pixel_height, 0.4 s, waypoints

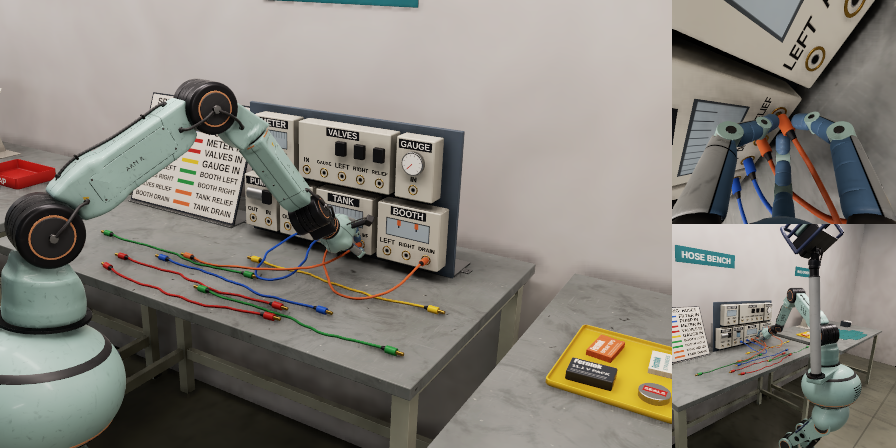R 54 684 1702, 43 56 71, -29 83 -48, 18, tips 0 -15 147, 15 10 147, -16 8 147. Base. Camera 748, 0 35 94, 100 -1 0

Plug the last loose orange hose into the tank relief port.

R352245062499504502498t500500500i498499500m500500500 B500500500
